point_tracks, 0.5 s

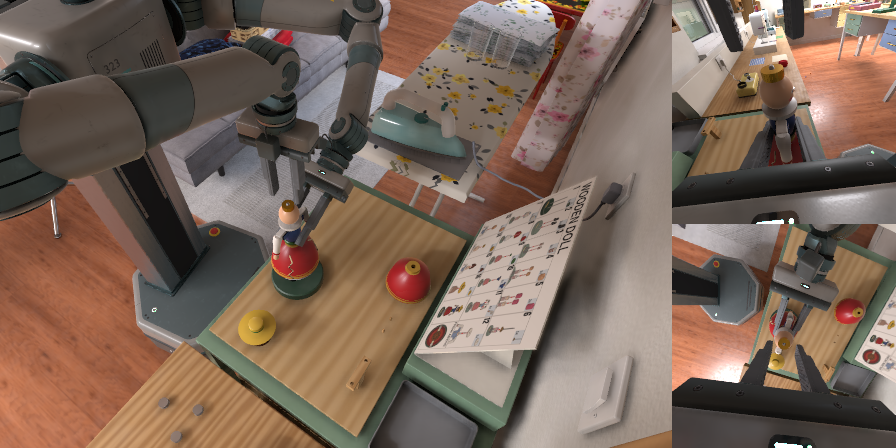R -96 -62 760, -1 61 79, 92 31 -23, 42. L -97 25 872, -48 87 -5, -83 -44 33, 38. Base. Camera 1664, 1 -61 -80
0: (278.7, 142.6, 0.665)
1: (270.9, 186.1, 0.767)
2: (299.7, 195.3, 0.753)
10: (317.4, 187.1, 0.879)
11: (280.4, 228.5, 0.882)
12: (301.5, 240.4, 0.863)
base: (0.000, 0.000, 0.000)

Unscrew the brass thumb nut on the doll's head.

0: (279.4, 148.6, 0.674)
1: (272.5, 191.0, 0.776)
2: (299.2, 199.7, 0.763)
10: (317.4, 188.1, 0.881)
11: (282.5, 230.4, 0.884)
12: (300.1, 240.4, 0.867)
